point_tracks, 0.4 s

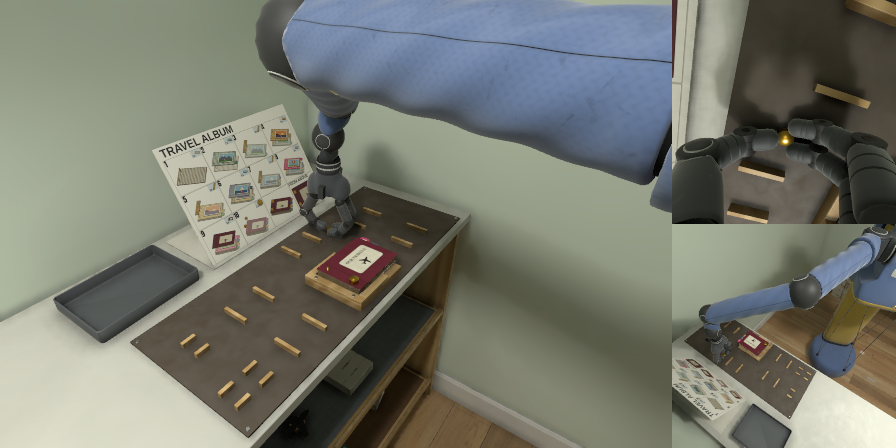R -19 19 1156, -1 85 53, 92 21 -32, 9, tips 0 -18 158, 15 14 160, -15 13 160. Base. Camera 633, 0 -85 -53
0: (327.6, 190.1, 1.092)
1: (322.8, 229.2, 1.161)
2: (332.7, 231.5, 1.152)
3: (0.000, -0.018, 0.158)
4: (0.015, 0.014, 0.160)
5: (-0.015, 0.013, 0.160)
base: (0.000, 0.000, 0.000)

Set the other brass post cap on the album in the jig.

0: (327.4, 188.2, 1.090)
1: (324.1, 227.8, 1.157)
2: (331.0, 229.4, 1.151)
3: (0.000, -0.016, 0.157)
4: (0.015, 0.012, 0.159)
5: (-0.015, 0.011, 0.159)
